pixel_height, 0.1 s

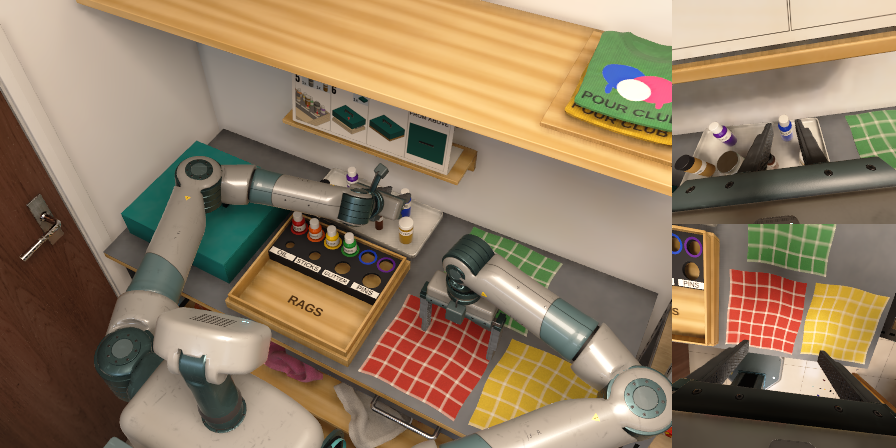R 162 1209 699, 0 100 0, 86 0 -51, 128. L 67 1278 1154, 40 62 68, 87 0 -50, 41. Base. Camera 1404, -5 77 64, 100 7 0

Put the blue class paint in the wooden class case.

R457337195 L401192107500500500500 B500500500
